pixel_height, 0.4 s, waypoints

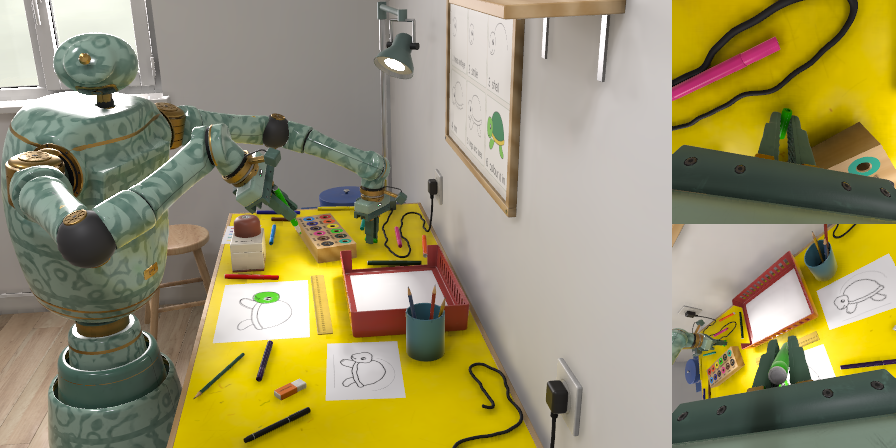R -112 466 1358, 61 73 31, -5 43 -90, 12. L 68 746 1901, -4 100 3, -59 0 -81, 11. Base. Camera 769, -2 35 94, 100 4 0

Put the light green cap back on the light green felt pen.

R301231250500500500489 L366223087484473502489 B500500500
